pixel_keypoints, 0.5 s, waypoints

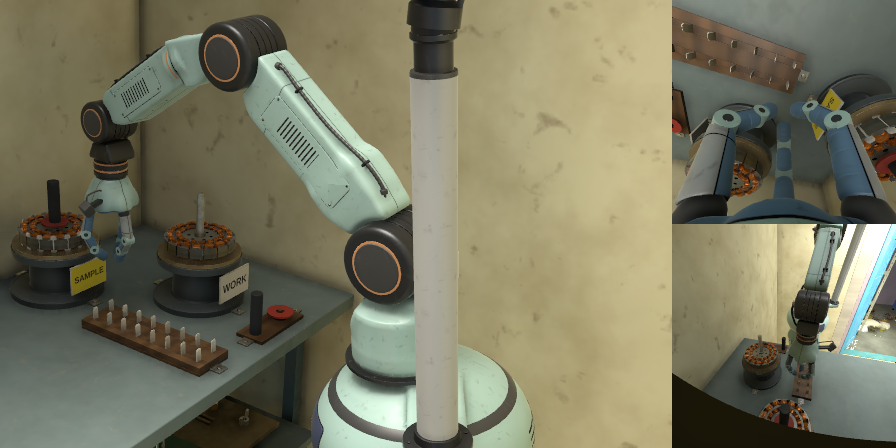R -411 52 1612, -7 93 36, -72 -30 63, 18, tips 0 -17 146, 15 9 147, -15 8 147. Base. Camera 806, 7 -93 -37

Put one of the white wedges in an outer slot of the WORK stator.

R277492518282588514276574520t500500500i500500500m500500500
